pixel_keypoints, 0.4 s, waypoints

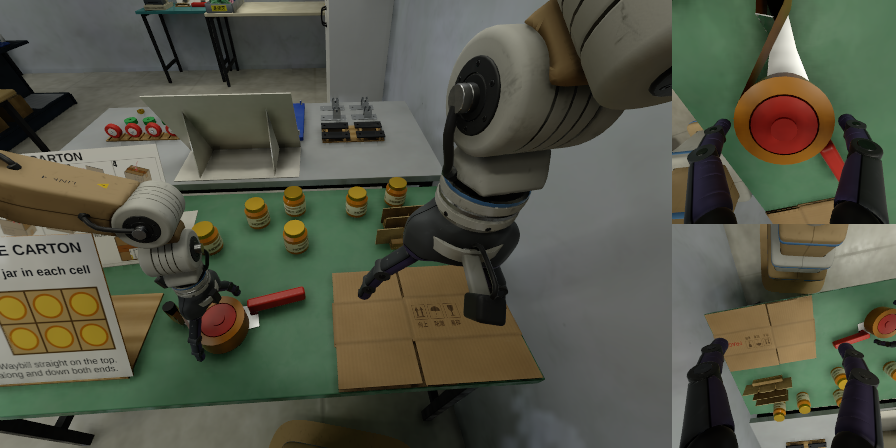R 108 89 326, 0 69 72, -99 -11 11, 126, tips 0 -74 146, 0 74 147. L -248 206 588, 0 69 72, 24 -70 67, 126, tips 0 73 146, 0 -72 147. Base. Camera 616, 0 -69 -72

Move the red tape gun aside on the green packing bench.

R623508499654624499528597499 L366607522402605517367700522t500500500i500500500 B500500500
